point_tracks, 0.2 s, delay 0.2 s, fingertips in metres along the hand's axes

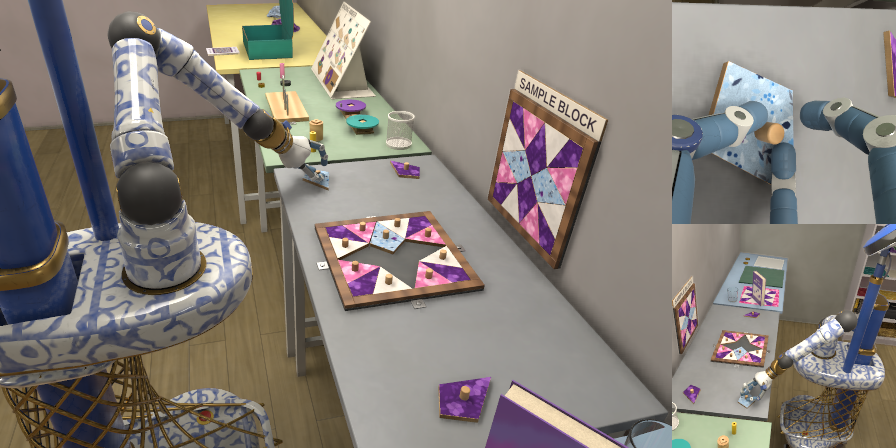R -48 -152 1425, 55 34 76, 82 -3 -58, 27, tips 0 -21 147, 18 10 146, -19 11 147. Base. Camera 685, 2 -84 -55
0: (290.6, 148.3, 1.334)
1: (310.8, 168.7, 1.438)
2: (324.3, 167.2, 1.412)
3 thumb: (0.000, -0.021, 0.147)
4 index: (0.018, 0.010, 0.146)
5 middle: (-0.019, 0.011, 0.147)
base: (0.000, 0.000, 0.000)

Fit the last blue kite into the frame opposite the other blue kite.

0: (290.6, 148.2, 1.333)
1: (312.3, 168.4, 1.435)
2: (322.6, 167.3, 1.414)
3 thumb: (0.000, -0.015, 0.147)
4 index: (0.014, 0.008, 0.147)
5 middle: (-0.014, 0.008, 0.147)
